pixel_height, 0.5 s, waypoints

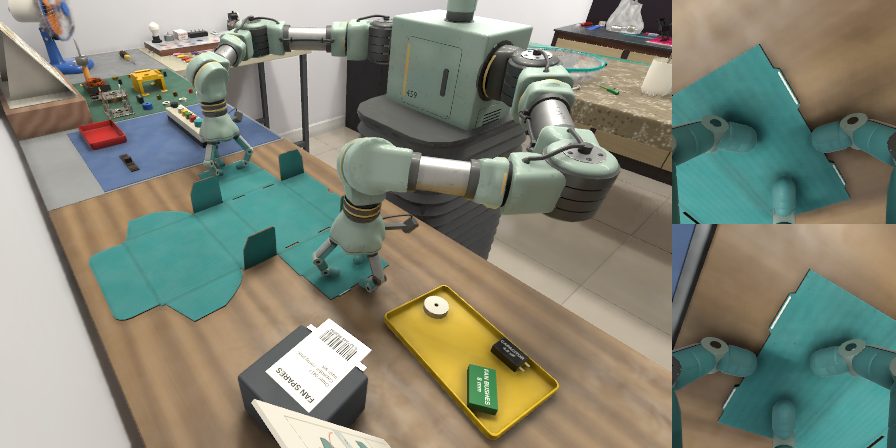R -277 510 915, 6 99 -8, 64 -10 -77, 44, tips 0 -30 132, 26 15 133, -26 15 132. L 36 510 531, -6 99 8, 63 10 -77, 45, tips 0 31 132, 26 -15 132, -26 -15 132. Base. Camera 512, 1 60 80, 100 -1 0

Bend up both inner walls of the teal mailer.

R227169005500500500501t500500501i500500500m500500500 L350271005500500500499t500499501i500500500m500500500 B500500500
